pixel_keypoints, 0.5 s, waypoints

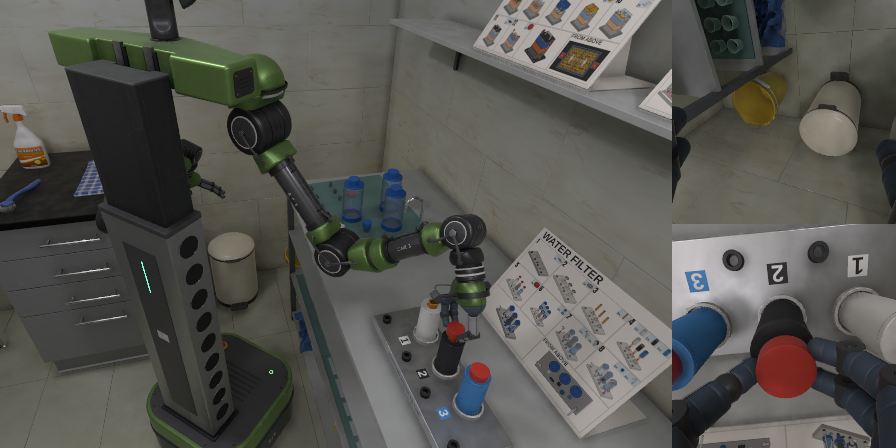R 273 238 931, -5 81 58, -28 -57 77, 30, tips 0 -23 144, 12 24 146, -12 23 146. L -516 -96 1622, 31 60 74, -94 32 13, 126, tips 0 75 145, 12 -74 147, -12 -74 147. Base. Camera 883, 4 -83 -56

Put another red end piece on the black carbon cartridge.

R631602504622668509614650498t500514495i500485495m500488496 L352431500 B500500500
